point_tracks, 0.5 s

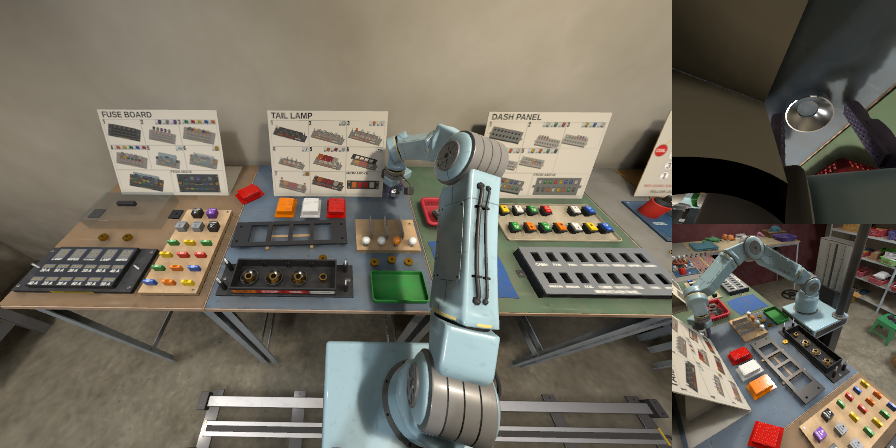R 203 -115 885, -1 66 75, 80 -44 40, 60. Base. Camera 615, 0 -66 -76
0: (394.5, 166.2, 0.795)
1: (380.7, 197.0, 0.869)
2: (395.5, 188.8, 0.901)
base: (0.000, 0.000, 0.000)

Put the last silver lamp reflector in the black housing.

0: (394.6, 167.9, 0.801)
1: (382.9, 197.0, 0.880)
2: (393.6, 191.0, 0.903)
